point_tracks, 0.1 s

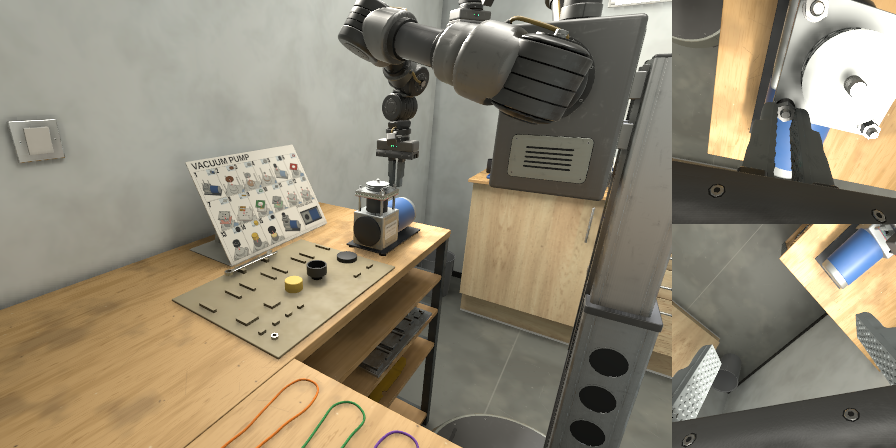R 376 -482 1080, 0 94 34, -91 13 -39, 110. L 173 -121 1079, 0 94 34, -83 -19 53, 12. Base. Camera 444, 0 -94 -34
0: (469.9, 10.0, 1.039)
1: (481.7, 57.8, 1.105)
2: (446.8, 56.0, 1.055)
10: (396.9, 139.1, 1.038)
11: (389.6, 180.4, 1.088)
12: (399.7, 181.9, 1.071)
base: (0.000, 0.000, 0.000)

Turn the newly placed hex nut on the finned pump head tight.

0: (469.8, 10.1, 1.040)
1: (481.6, 57.9, 1.105)
2: (446.8, 56.1, 1.055)
10: (397.7, 139.2, 1.037)
11: (392.9, 180.3, 1.090)
12: (398.0, 182.4, 1.066)
